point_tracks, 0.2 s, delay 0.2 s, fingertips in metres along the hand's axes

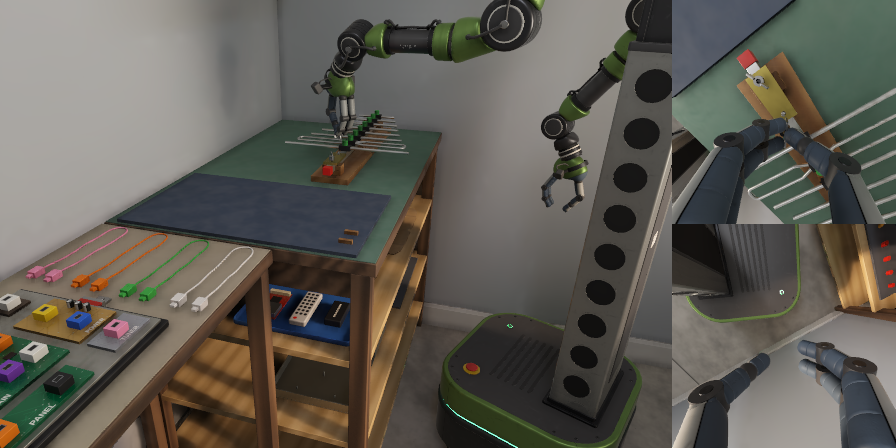R 660 -60 1518, -9 87 49, -76 -38 53, 30, tips 0 -24 146, 12 23 147, -12 23 147. L 9 -246 1328, 0 91 42, -56 -35 75, 0, tips 0 9 145, 12 -6 146, -12 -6 146. Base. Camera 1260, 0 -91 -42
0: (570.3, 165.6, 1.459)
1: (565.8, 206.0, 1.505)
2: (549.1, 199.9, 1.531)
3 thumb: (0.000, -0.024, 0.146)
4 index: (0.012, 0.023, 0.147)
5 middle: (-0.012, 0.023, 0.147)
10: (338.8, 80.9, 1.277)
11: (336.4, 127.4, 1.336)
12: (340.8, 129.1, 1.321)
13 thumb: (0.000, 0.009, 0.145)
14 index: (0.012, -0.006, 0.146)
15 middle: (-0.012, -0.006, 0.146)
base: (0.000, 0.000, 0.000)

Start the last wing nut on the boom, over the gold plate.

0: (570.3, 165.6, 1.457)
1: (565.7, 206.0, 1.502)
2: (549.1, 199.9, 1.529)
10: (338.4, 81.2, 1.275)
11: (336.1, 127.8, 1.333)
12: (340.5, 129.4, 1.318)
13 thumb: (0.000, 0.004, 0.144)
14 index: (0.012, -0.001, 0.144)
15 middle: (-0.012, -0.001, 0.144)
base: (0.000, 0.001, -0.001)
